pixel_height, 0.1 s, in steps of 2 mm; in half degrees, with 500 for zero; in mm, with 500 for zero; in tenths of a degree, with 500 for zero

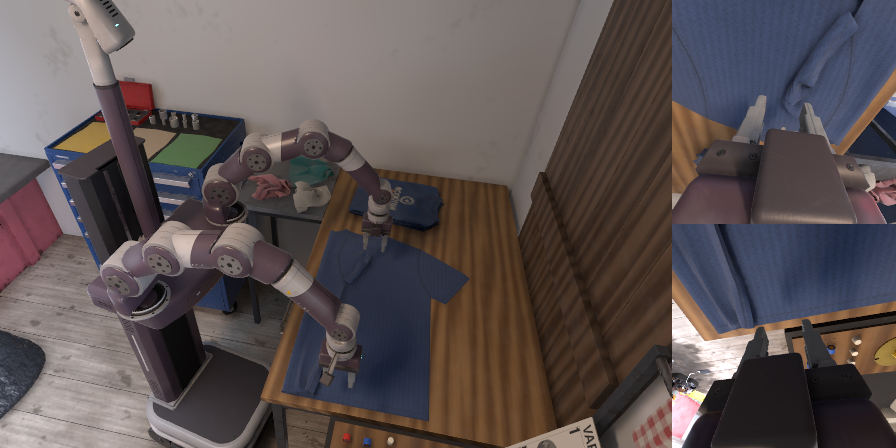R 39 975 578, 0 100 0, 98 0 -19, 50. L 162 975 1072, 0 100 0, -98 0 19, 50. Base. Camera 1865, 2 64 77, 100 -3 0

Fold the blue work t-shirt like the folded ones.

R338377445 L373245445
